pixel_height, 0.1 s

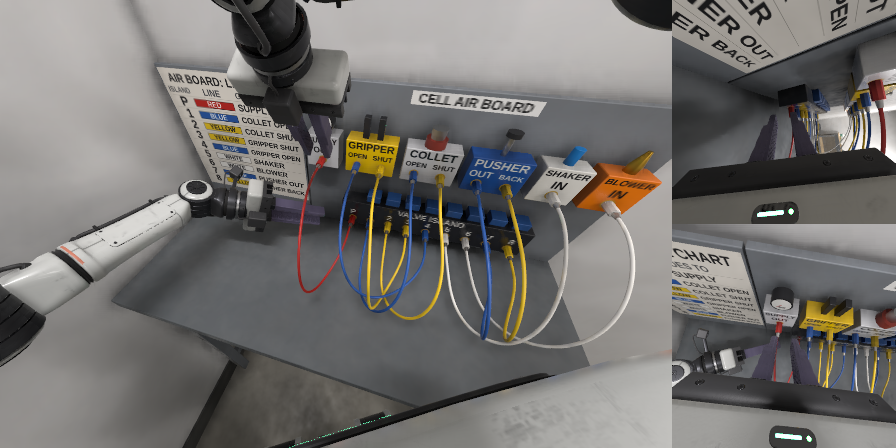R -32 203 371, 14 86 50, 96 1 -27, 24. L -47 402 402, 91 36 18, 38 -92 -8, 24. Base. Head -13 47. Camera 483, 0 73 68, 100 0 0

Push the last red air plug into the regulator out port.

R323140304495500501500 L296211094502493506500 B500500500
